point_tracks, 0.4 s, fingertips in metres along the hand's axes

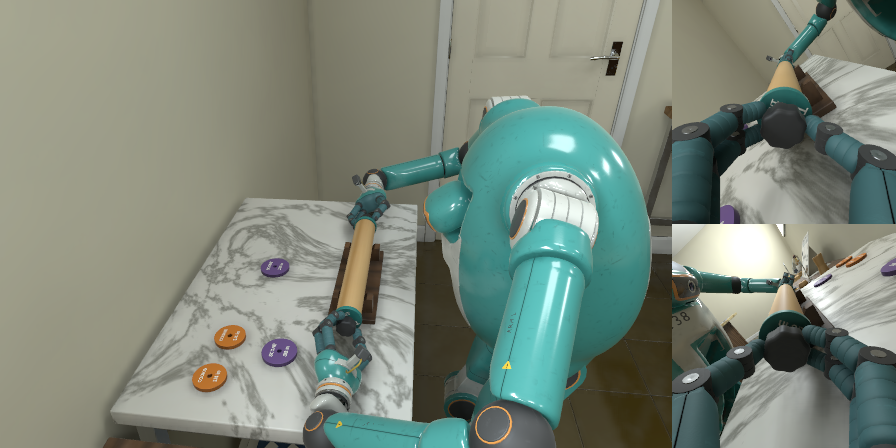R 80 -9 1323, -15 50 -86, -83 41 38, 30, tips 0 -23 145, 12 23 146, -12 25 146. L 20 197 980, 15 -52 84, 78 59 23, 31, tips 0 25 145, 12 -23 146, -12 -23 147. Base. Camera 721, -3 -86 -51
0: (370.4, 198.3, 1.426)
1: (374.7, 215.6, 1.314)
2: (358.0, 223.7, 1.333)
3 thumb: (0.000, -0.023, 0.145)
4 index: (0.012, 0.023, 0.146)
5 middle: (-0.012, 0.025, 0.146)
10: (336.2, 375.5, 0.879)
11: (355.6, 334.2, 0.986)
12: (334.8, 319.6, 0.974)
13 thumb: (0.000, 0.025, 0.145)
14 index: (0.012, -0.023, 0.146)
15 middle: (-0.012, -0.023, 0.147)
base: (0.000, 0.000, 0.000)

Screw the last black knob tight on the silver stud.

0: (370.7, 198.8, 1.427)
1: (377.3, 217.3, 1.316)
2: (356.1, 223.4, 1.334)
3 thumb: (0.000, -0.026, 0.145)
4 index: (0.012, 0.027, 0.146)
5 middle: (-0.012, 0.029, 0.146)
10: (335.7, 376.0, 0.878)
11: (358.7, 334.3, 0.984)
12: (330.6, 320.3, 0.975)
13 thumb: (0.000, 0.030, 0.145)
14 index: (0.012, -0.028, 0.147)
15 middle: (-0.012, -0.027, 0.147)
